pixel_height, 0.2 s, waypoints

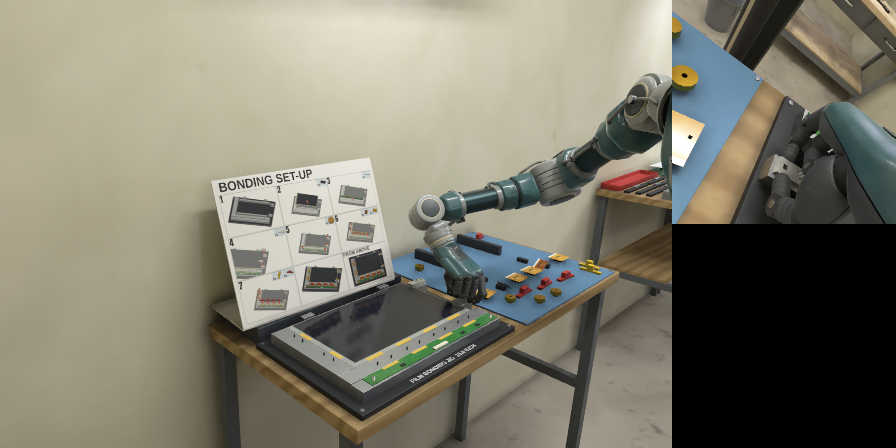R 294 540 1131, 3 100 -2, 66 -3 -75, 5, tips 18 33 106, 18 60 108, 7 45 63, -10 43 56, -22 42 51. Base. Camera 565, 0 30 95, 100 -1 0

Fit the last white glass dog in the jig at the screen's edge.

R463302024500500500497t500501500i500497499m500499500r500500500l501499501
